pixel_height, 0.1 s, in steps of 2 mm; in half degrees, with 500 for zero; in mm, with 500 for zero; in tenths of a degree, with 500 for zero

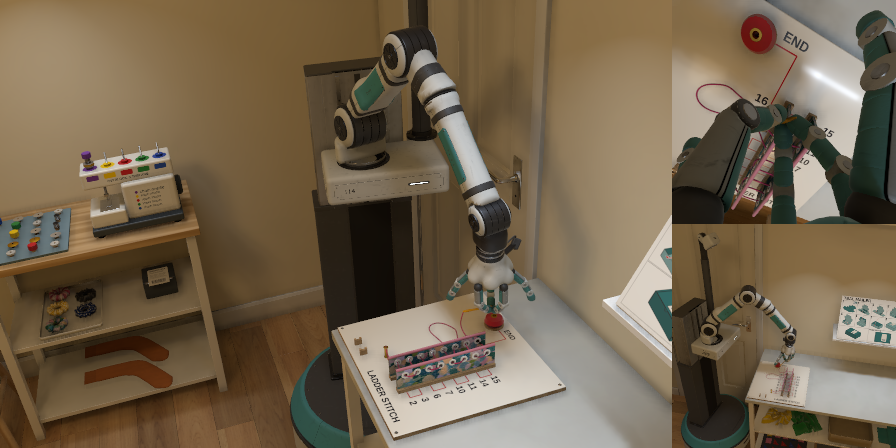R 268 976 1334, 5 99 13, -16 14 -98, 3, tips 0 -9 146, 90 -29 145, 7 8 145, -6 7 145, -92 -30 144. Base. Camera 1095, -4 48 88, 100 9 0

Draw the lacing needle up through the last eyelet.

R488317054500551507497t500505496i500500500m496496497r504496497l501500500
